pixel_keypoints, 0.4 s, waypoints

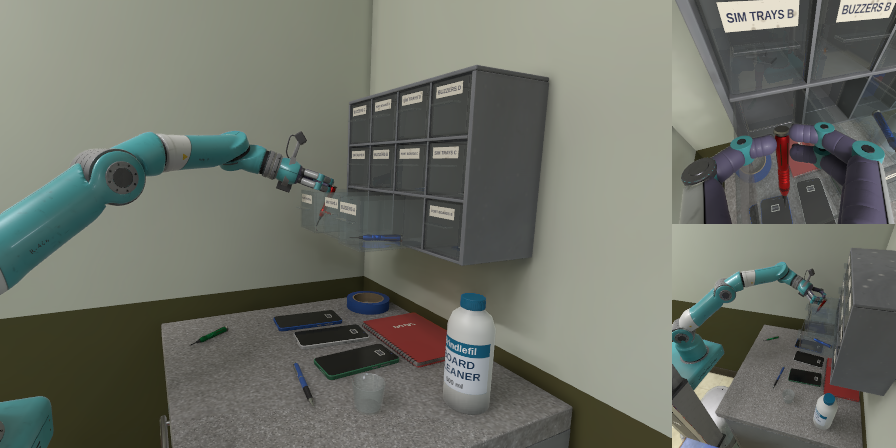R -9 -82 877, 92 32 20, 17 12 -98, 9, tips 0 -13 108, 10 10 109, -10 11 109. Camera 372, 2 -99 -15

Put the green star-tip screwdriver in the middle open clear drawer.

R428387475476426487480424473t500495500i500507500m500507500
